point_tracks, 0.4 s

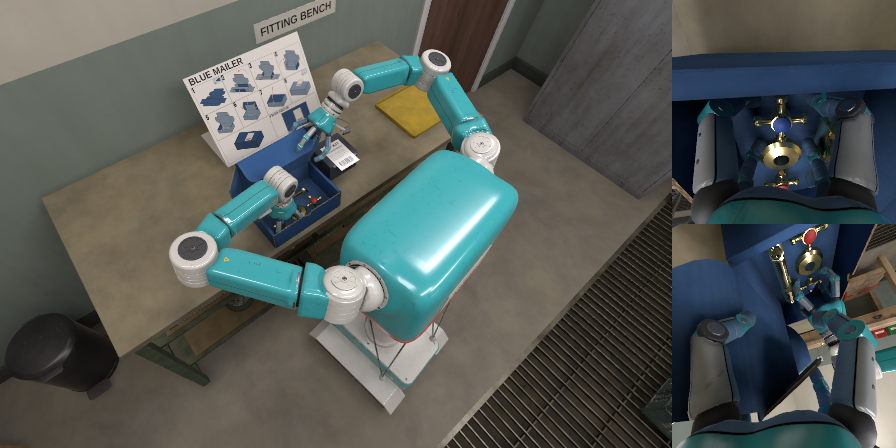R -93 -223 1068, -59 73 35, -21 27 -94, 88, tips 0 -47 124, 47 0 123, 0 54 123, -47 0 123. L -167 -13 1126, -11 43 89, -99 -15 -5, 67, tips 0 41 123, 41 0 123, 0 -40 123, -41 0 123. Base. Camera 1820, 3 -52 -85
0: (326.8, 113.0, 1.027)
1: (308.4, 145.7, 1.119)
2: (297.7, 148.6, 1.018)
3: (0.000, -0.047, 0.124)
4: (0.047, 0.000, 0.123)
5: (0.000, 0.054, 0.123)
6: (-0.047, 0.000, 0.123)
10: (280.3, 199.9, 1.019)
11: (267.2, 216.9, 1.124)
12: (295.2, 221.0, 1.128)
13: (0.000, 0.041, 0.123)
14: (0.041, 0.000, 0.123)
15: (0.000, -0.040, 0.123)
16: (-0.041, 0.000, 0.123)
base: (0.000, 0.000, 0.000)

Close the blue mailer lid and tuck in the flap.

0: (333.2, 103.8, 1.021)
1: (313.8, 138.0, 1.104)
2: (305.1, 139.5, 1.023)
3: (0.000, -0.038, 0.123)
4: (0.035, 0.000, 0.122)
5: (0.000, 0.040, 0.123)
6: (-0.035, 0.000, 0.122)
10: (280.4, 202.1, 1.025)
11: (266.4, 218.4, 1.130)
12: (295.9, 222.8, 1.135)
14: (0.043, 0.000, 0.124)
15: (0.000, -0.044, 0.124)
16: (-0.040, 0.000, 0.123)
